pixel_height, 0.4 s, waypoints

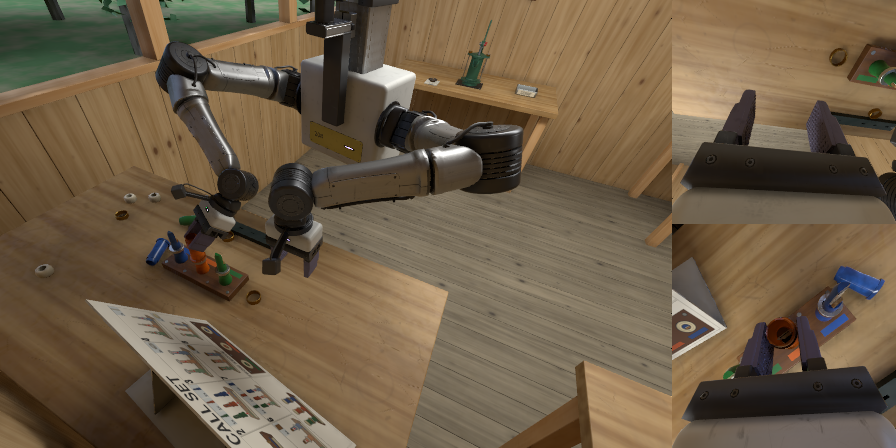R -304 564 540, -60 69 -40, -56 0 83, 29. L -53 492 427, 0 100 0, -90 0 44, 60. Base. Camera 692, 4 67 74, 100 -6 0

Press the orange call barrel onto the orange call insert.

R196237134501500499471 L295260200 B500500500
